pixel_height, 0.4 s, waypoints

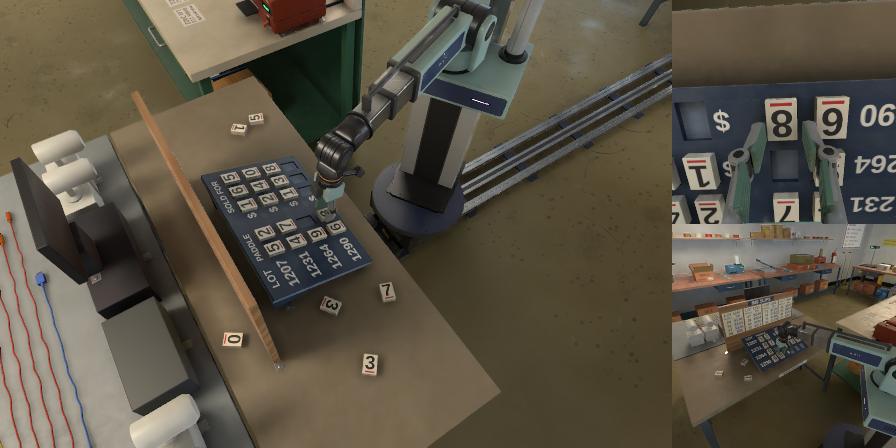R -36 1030 686, -12 99 -7, 53 0 -85, 39. Base. Camera 1100, 0 85 53, 100 0 0

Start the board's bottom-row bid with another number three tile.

R327248124499550491507 B500500500
